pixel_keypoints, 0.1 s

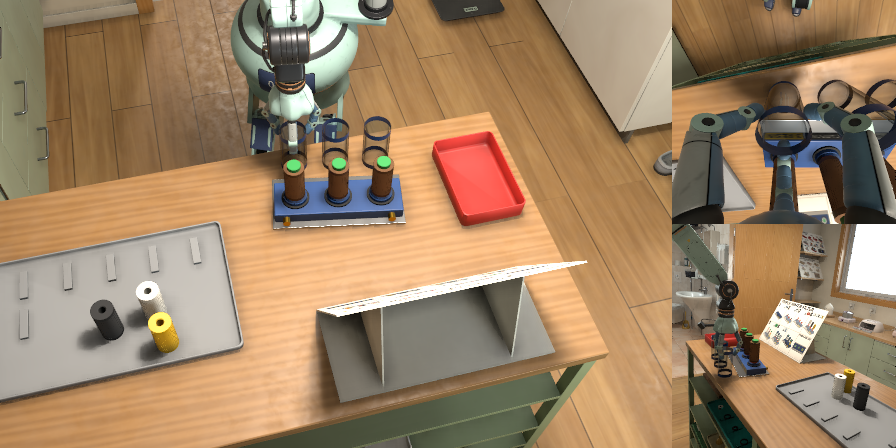R -92 -190 1557, -2 57 82, 89 38 -24, 53, tips 0 -34 146, 29 17 147, -31 18 147. Base. Camera 1276, 1 -56 -83

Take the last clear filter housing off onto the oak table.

R454308501439357501473377500t500495500i505503500m496503500
